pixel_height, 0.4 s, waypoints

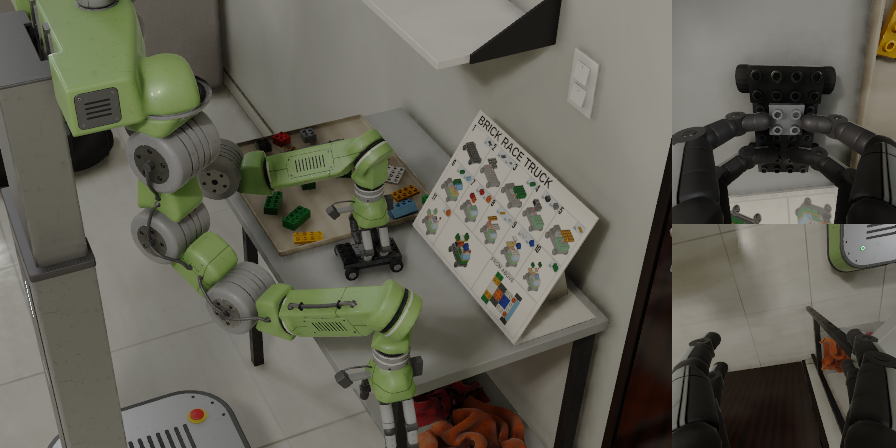R 87 1338 1203, 0 100 0, -28 0 96, 126, tips 18 -74 147, 18 74 147, -18 74 147, -18 -74 147. L 71 1405 1742, 2 100 2, -27 -1 96, 26, tips 18 23 128, 18 -20 129, -18 -13 128, -18 12 128. Base. Camera 1439, 0 61 79, 100 0 0

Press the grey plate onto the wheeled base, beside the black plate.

R388421101500500500500 L368251031500500500485t500499501i500503499m500500500r500500500 B500500500
